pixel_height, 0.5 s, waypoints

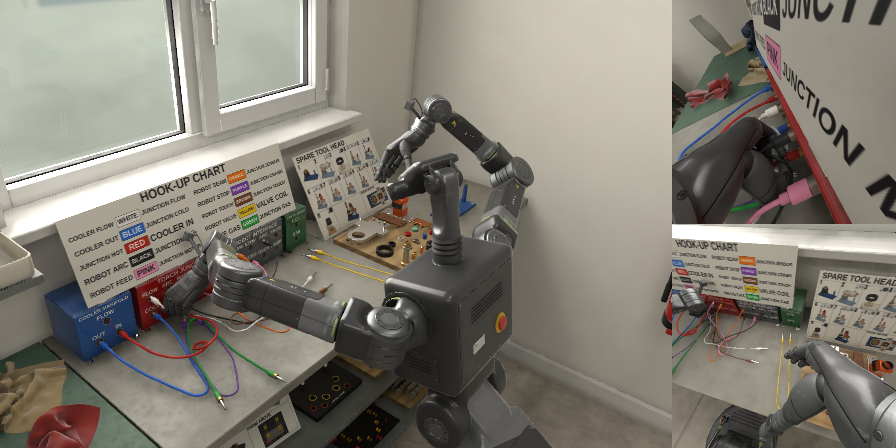R 179 643 1503, -15 79 -60, -70 34 62, 96, tips 15 -12 123, 21 106 124, 4 106 125, -13 107 122, -28 104 102. L -406 947 1255, -21 96 17, 63 0 77, 0, tips 17 -38 106, 19 -54 109, 6 -45 63, -10 -42 56, -22 -42 51. Base. Camera 974, 1 47 88, 100 -2 0

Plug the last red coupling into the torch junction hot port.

R393175332500500500500t500500500 L177311028500501500501t504476481i506525479m500500500r500500500l500500500
